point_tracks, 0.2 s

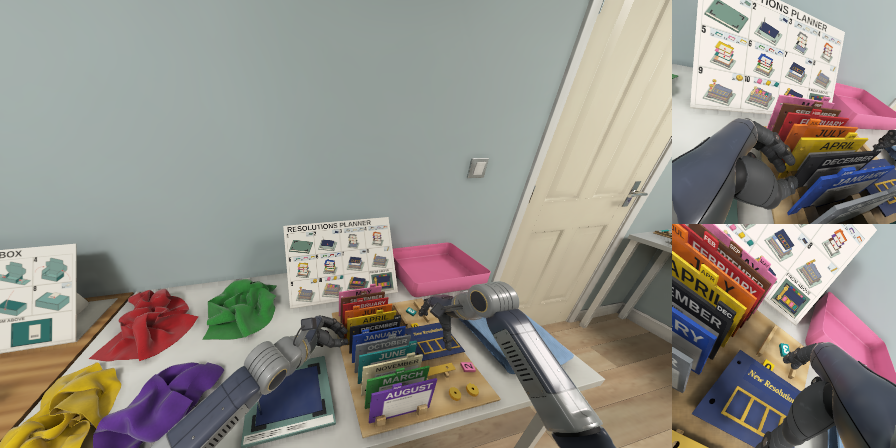R 287 301 649, 0 91 41, -21 -40 89, 96, tips 15 -13 123, 24 106 124, 6 106 125, -10 40 66, -21 39 60. L 18 310 615, 81 43 39, 21 40 -89, 11, tips 15 -34 124, 24 -60 125, 6 -60 126, -10 -41 66, -21 -39 59. Base. Head -12 24. Camera 615, 0 -91 -41
0: (442.0, 294.4, 0.601)
1: (447.0, 344.4, 0.598)
2: (422.7, 311.7, 0.701)
3: (0.015, -0.013, 0.123)
4: (0.024, 0.106, 0.124)
5: (0.006, 0.106, 0.125)
6: (-0.010, 0.040, 0.066)
7: (-0.021, 0.039, 0.060)
10: (303.6, 324.6, 0.569)
11: (342.9, 340.9, 0.601)
12: (340.3, 331.2, 0.629)
13: (0.015, -0.034, 0.124)
14: (0.024, -0.060, 0.125)
15: (0.006, -0.060, 0.126)
16: (-0.010, -0.041, 0.066)
17: (-0.021, -0.039, 0.059)
base: (0.000, 0.000, 0.000)
head: (-0.210, 0.420)

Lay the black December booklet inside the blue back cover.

0: (441.9, 294.3, 0.600)
1: (446.9, 344.4, 0.597)
2: (422.6, 311.7, 0.701)
3: (0.015, -0.012, 0.123)
4: (0.024, 0.105, 0.124)
5: (0.006, 0.107, 0.125)
6: (-0.010, 0.040, 0.065)
10: (304.5, 325.2, 0.569)
11: (343.7, 341.3, 0.602)
12: (341.0, 331.7, 0.629)
14: (0.023, -0.060, 0.126)
17: (-0.021, -0.040, 0.059)
head: (-0.210, 0.418)
